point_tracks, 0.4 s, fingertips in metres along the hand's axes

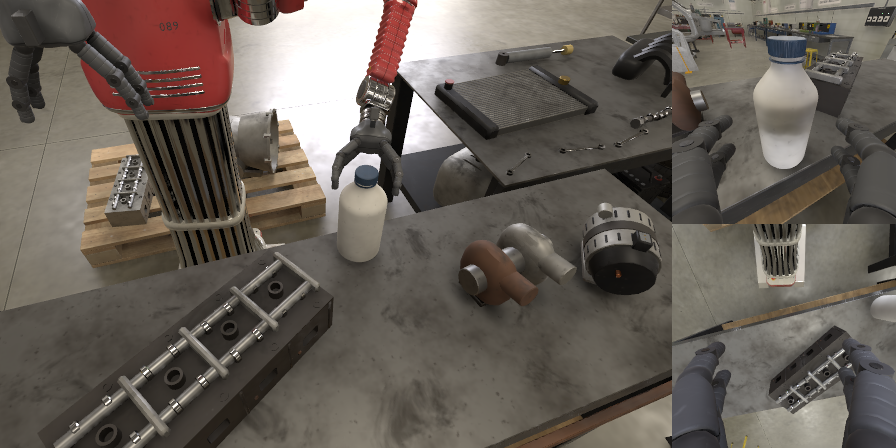R -346 -166 545, -3 68 73, 99 -6 10, 126, tips 18 -74 147, 18 74 147, -18 74 147, -18 -74 147. L 64 -88 840, -12 92 -37, -99 -11 6, 116, tips 18 66 147, 18 -66 147, -18 -66 146, -18 66 146. Camera 1595, 3 -68 -73
0: (42.6, 11.3, 0.457)
1: (30.6, 105.5, 0.538)
2: (141.5, 102.6, 0.553)
3 thumb: (0.018, -0.074, 0.147)
4 index: (0.018, 0.074, 0.147)
5 middle: (-0.018, 0.074, 0.147)
6 ring: (-0.018, -0.074, 0.147)
10: (369.9, 135.3, 0.884)
11: (333.4, 178.9, 0.844)
12: (396.5, 185.4, 0.836)
13 thumb: (0.018, 0.066, 0.147)
14 index: (0.018, -0.066, 0.147)
15 middle: (-0.018, -0.066, 0.146)
16 ring: (-0.018, 0.066, 0.146)

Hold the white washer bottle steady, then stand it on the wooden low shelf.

0: (42.7, 11.8, 0.457)
1: (30.6, 106.0, 0.538)
2: (141.6, 103.1, 0.552)
10: (367.9, 153.8, 0.865)
11: (330.5, 199.4, 0.825)
12: (394.9, 206.2, 0.817)
16 ring: (-0.018, 0.065, 0.147)
